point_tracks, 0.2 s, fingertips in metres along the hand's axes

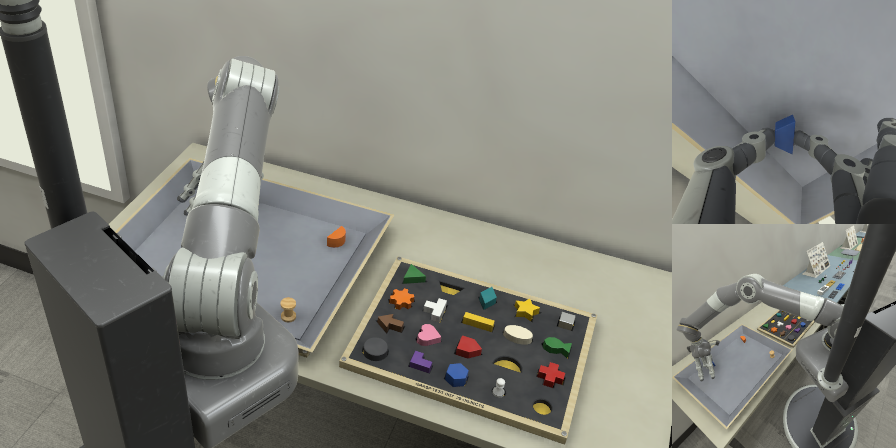R -245 -69 1938, -5 78 62, -89 24 -38, 22, tips 0 -23 176, 30 120 161, 0 22 178, -30 116 164. Base. Camera 2042, 2 -77 -64
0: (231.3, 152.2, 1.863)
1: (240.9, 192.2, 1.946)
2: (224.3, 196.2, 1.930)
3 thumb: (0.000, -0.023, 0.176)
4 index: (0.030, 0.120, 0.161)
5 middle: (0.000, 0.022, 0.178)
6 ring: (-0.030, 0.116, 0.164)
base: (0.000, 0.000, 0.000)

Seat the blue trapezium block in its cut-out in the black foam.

0: (234.3, 144.9, 1.844)
1: (241.0, 186.4, 1.924)
2: (230.0, 188.7, 1.914)
3 thumb: (0.000, -0.019, 0.175)
4 index: (0.030, 0.112, 0.167)
5 middle: (0.000, 0.016, 0.176)
6 ring: (-0.030, 0.112, 0.167)
